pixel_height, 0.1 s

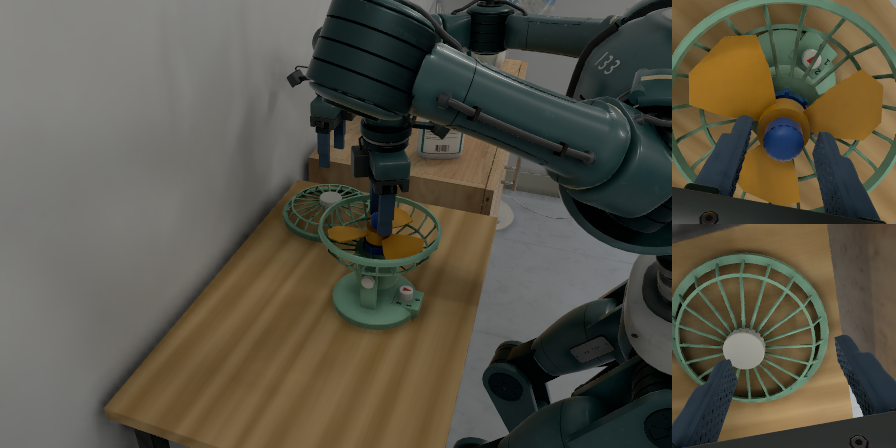R -2 516 1027, 0 100 0, 34 0 94, 74. L 71 470 723, 0 100 0, 14 0 -99, 47. Base. Camera 633, 1 56 83, 100 -1 0

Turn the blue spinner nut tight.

R331151117 L380216163500440500500 B500500500
